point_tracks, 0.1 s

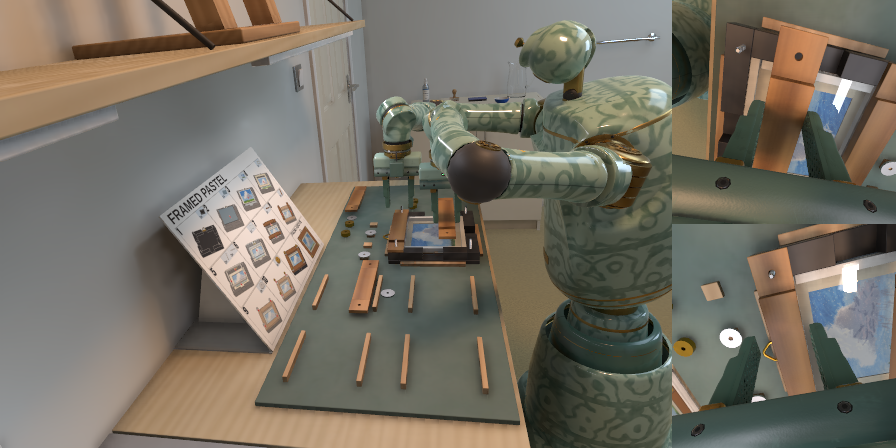R 157 -55 1190, 9 92 38, 98 0 -21, 45. L 246 -17 1069, 11 92 39, -98 2 22, 35. Base. Camera 531, -10 -91 -40
0: (396.6, 153.6, 1.144)
1: (385.1, 201.1, 1.196)
2: (411.6, 200.7, 1.183)
10: (444.7, 163.5, 1.023)
11: (432.9, 215.8, 1.075)
12: (458.4, 215.3, 1.063)
base: (0.000, 0.000, 0.000)

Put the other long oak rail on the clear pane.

0: (396.5, 153.6, 1.144)
1: (385.1, 201.1, 1.196)
2: (411.6, 200.8, 1.183)
10: (449.2, 163.9, 1.024)
11: (439.7, 216.0, 1.077)
12: (461.0, 215.4, 1.066)
